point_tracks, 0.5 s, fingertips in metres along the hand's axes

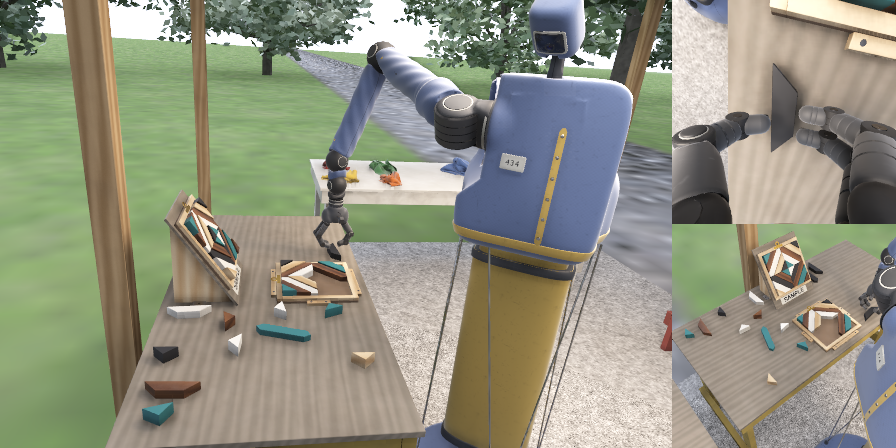R -12 90 1964, -6 93 35, -96 4 -26, 32, tips 0 -28 159, 15 27 161, -15 26 160. Base. Camera 1659, 6 -93 -35
0: (333.9, 217.6, 1.922)
1: (338.2, 244.4, 1.971)
2: (326.1, 245.1, 1.957)
3 thumb: (0.000, -0.028, 0.159)
4 index: (0.015, 0.027, 0.161)
5 middle: (-0.015, 0.026, 0.160)
base: (0.000, 0.000, 0.000)

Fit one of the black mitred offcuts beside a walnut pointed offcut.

0: (333.8, 219.7, 1.925)
1: (338.1, 246.4, 1.975)
2: (326.0, 247.1, 1.961)
5 middle: (-0.015, 0.027, 0.160)
